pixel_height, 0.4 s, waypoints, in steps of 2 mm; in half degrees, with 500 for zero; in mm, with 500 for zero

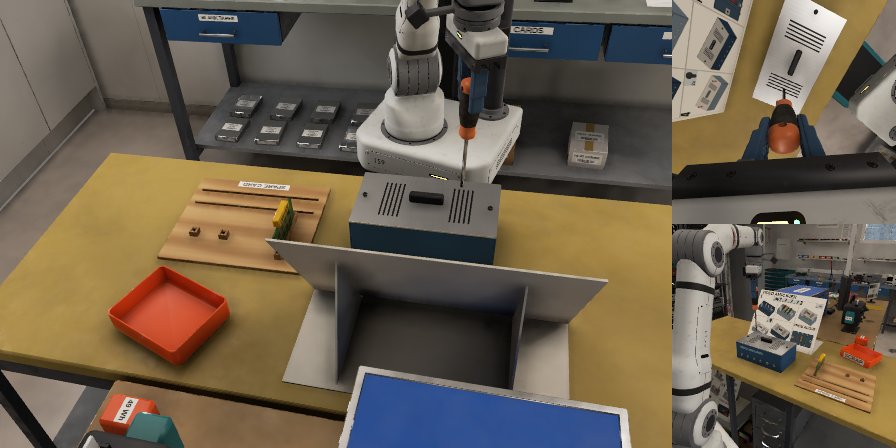R 166 525 846, 0 100 -1, -24 1 97, 31. Camera 1712, -5 67 74, 100 7 0

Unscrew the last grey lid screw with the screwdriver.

R497099593500597499469
